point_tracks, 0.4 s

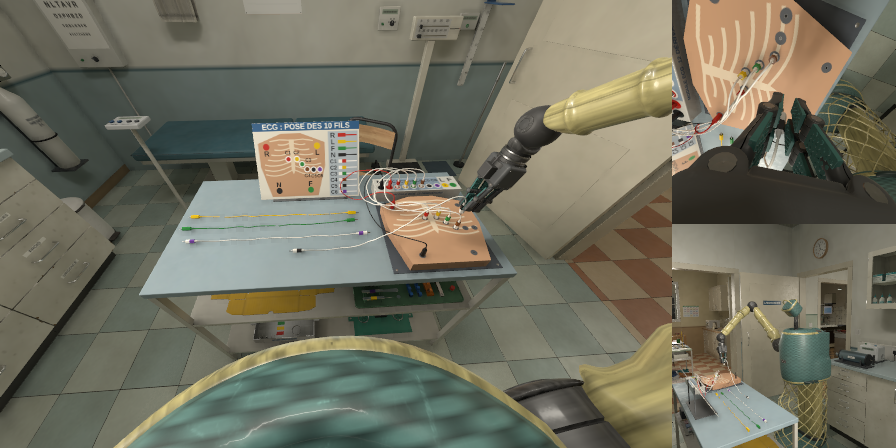R 402 -60 661, -22 68 71, 7 73 -68, 14. Base. Head -8 47. Camera 1454, 0 -68 -73
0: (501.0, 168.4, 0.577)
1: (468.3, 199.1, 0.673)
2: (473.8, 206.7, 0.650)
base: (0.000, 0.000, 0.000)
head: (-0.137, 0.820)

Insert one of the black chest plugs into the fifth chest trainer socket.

0: (531.2, 166.7, 0.600)
1: (491.0, 196.0, 0.689)
2: (496.0, 202.0, 0.670)
